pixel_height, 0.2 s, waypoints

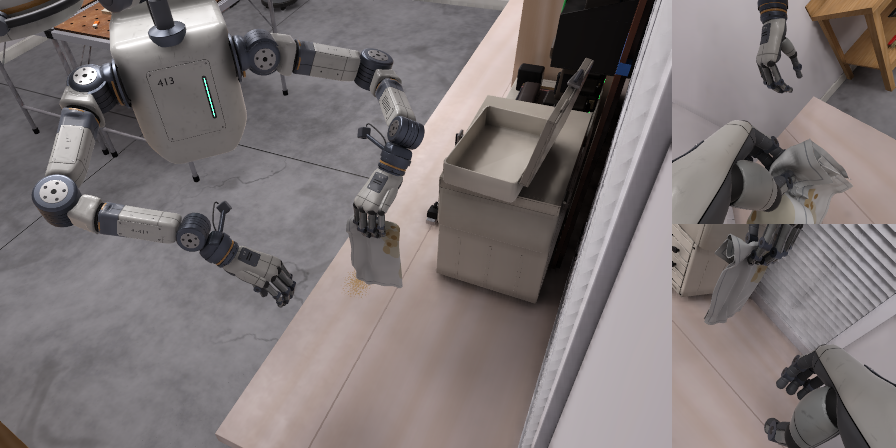R -210 909 754, 13 99 -4, 97 -14 -18, 36, tips 15 21 125, 21 72 125, 4 72 125, -13 73 122, -28 75 109. L 3 859 880, -1 100 -6, 68 5 73, 0, tips 18 -48 121, 22 -62 126, 4 -57 124, -13 -54 122, -27 -56 109. Camera 1207, -6 69 72, 100 9 0

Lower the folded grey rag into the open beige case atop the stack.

R274290298500500500499t500500500i500501500m500500500r500500500l500500500 L374211399500497498500t501478488i498521492m500506497r500500500l500500500
